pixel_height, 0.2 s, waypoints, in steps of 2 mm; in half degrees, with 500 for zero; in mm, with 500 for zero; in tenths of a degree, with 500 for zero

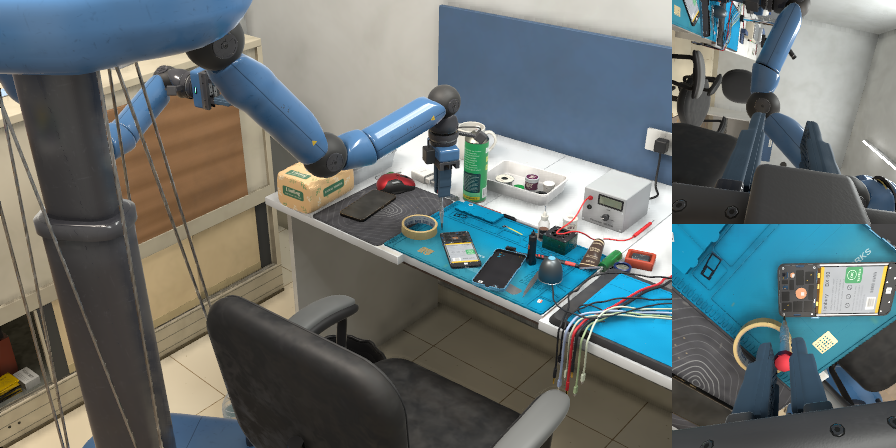R 215 891 1748, 0 100 0, 23 0 -97, 16. L -272 677 1884, 86 1 -52, 0 -100 -1, 35. Base. Camera 1774, -2 49 87, 100 4 0

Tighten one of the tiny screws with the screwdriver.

R441189441500500500485 L236093548 B500500500
